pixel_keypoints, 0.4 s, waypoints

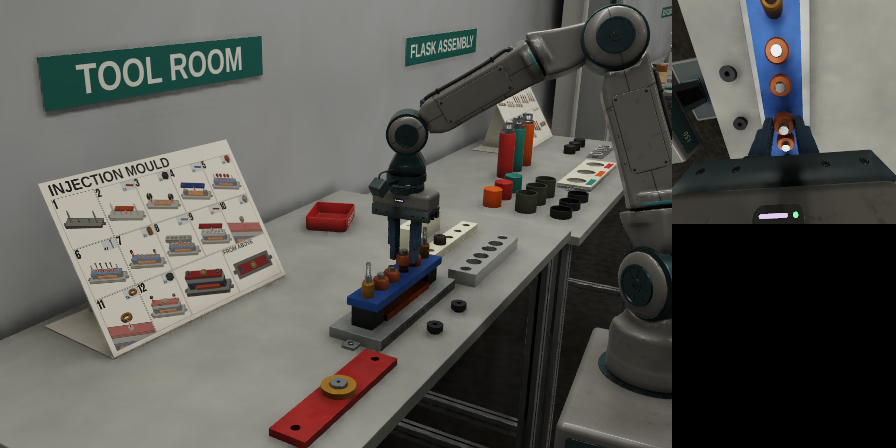R 123 54 1284, 0 95 31, -85 -16 51, 27. Base. Camera 566, 0 -95 -32

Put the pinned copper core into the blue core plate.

R568455502576553503556547501 B500500500
